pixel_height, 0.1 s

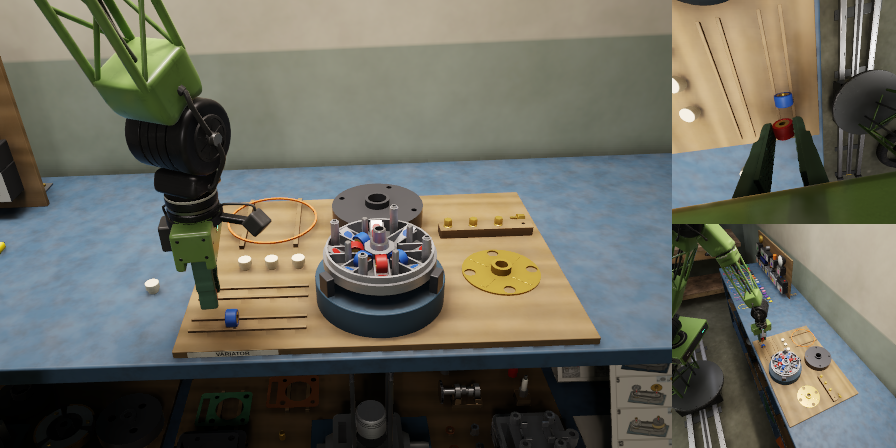R -189 485 622, 0 100 0, 10 0 -99, 23. Base. Camera 538, -2 51 86, 100 4 0

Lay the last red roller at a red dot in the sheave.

R238276086500475500477 B500500500
